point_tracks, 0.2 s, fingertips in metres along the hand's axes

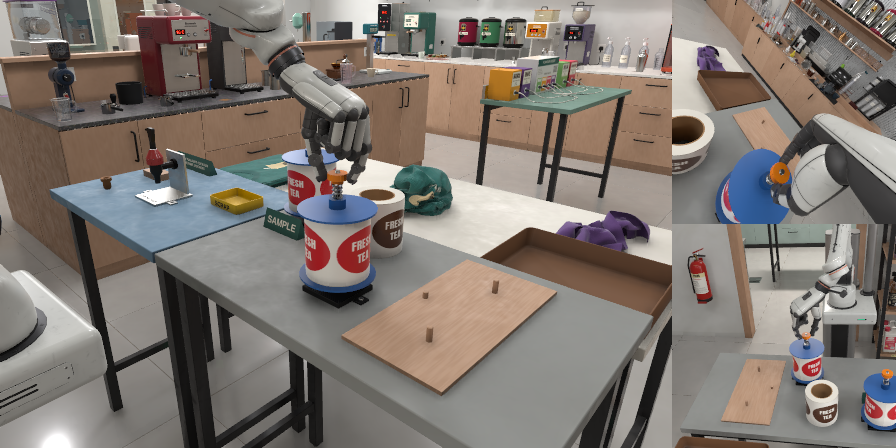R 3 -94 912, 1 92 38, 94 12 -31, 19, tips 17 39 177, 22 94 178, 9 64 89, -14 61 80, -31 60 73. Camera 507, 0 -92 -38
0: (336.1, 103.3, 0.867)
1: (326.3, 169.9, 0.919)
2: (346.8, 171.9, 0.906)
3 thumb: (0.017, 0.039, 0.177)
4 index: (0.022, 0.094, 0.178)
5 middle: (0.009, 0.064, 0.089)
6 ring: (-0.014, 0.061, 0.080)
7 little: (-0.031, 0.060, 0.073)

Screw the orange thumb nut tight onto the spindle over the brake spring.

0: (336.1, 103.5, 0.866)
1: (324.4, 170.0, 0.920)
2: (348.6, 172.3, 0.905)
3 thumb: (0.020, 0.033, 0.177)
4 index: (0.022, 0.100, 0.178)
5 middle: (0.009, 0.063, 0.095)
6 ring: (-0.014, 0.060, 0.083)
7 little: (-0.031, 0.058, 0.076)
